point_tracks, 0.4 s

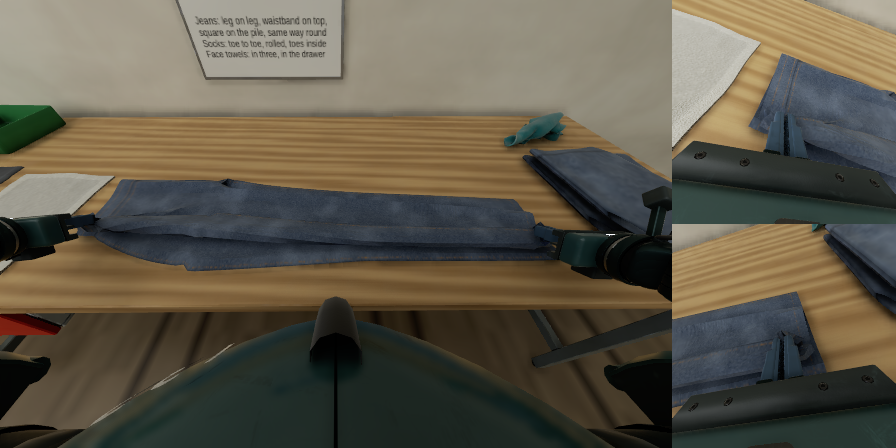R 413 16 442, 4 -23 97, 100 3 -3, 4. L -528 -8 466, -10 -22 97, 99 -10 8, 3. Base. Head 0 48. Camera 1213, 0 -67 -74
0: (616.4, 252.8, 0.325)
1: (538.2, 230.9, 0.442)
2: (550.7, 231.3, 0.441)
10: (4.4, 235.1, 0.350)
11: (87.2, 218.8, 0.467)
12: (75.0, 219.9, 0.465)
base: (0.000, 0.000, 0.000)
head: (-0.001, 0.837)

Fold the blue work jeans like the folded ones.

0: (617.5, 253.4, 0.325)
1: (540.3, 231.6, 0.442)
2: (550.8, 231.9, 0.441)
10: (8.2, 235.9, 0.352)
11: (88.2, 219.7, 0.469)
12: (77.8, 220.6, 0.467)
head: (-0.002, 0.837)
